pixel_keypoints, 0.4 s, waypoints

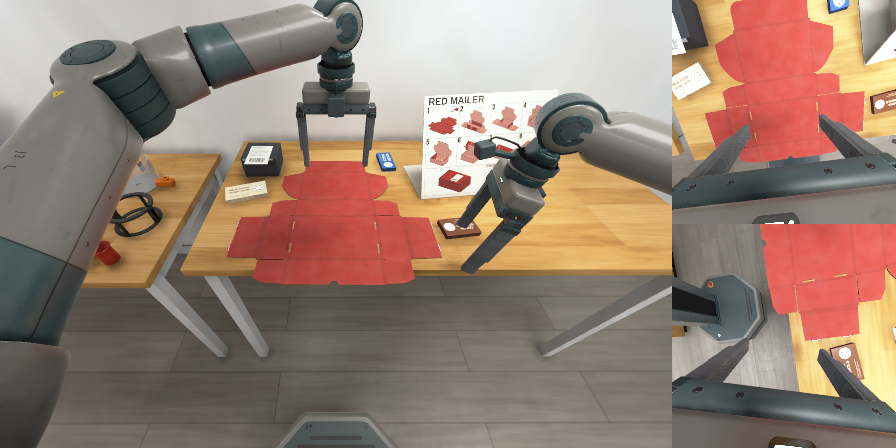R 276 39 539, -20 70 68, 28 -62 73, 128. L 0 -153 611, 0 69 72, 100 0 0, 128. Base. Head 0 46. Camera 543, 0 -69 -72

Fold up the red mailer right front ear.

R648449473629560485612482482 L499327500530403500468403500 B500500500 E499500
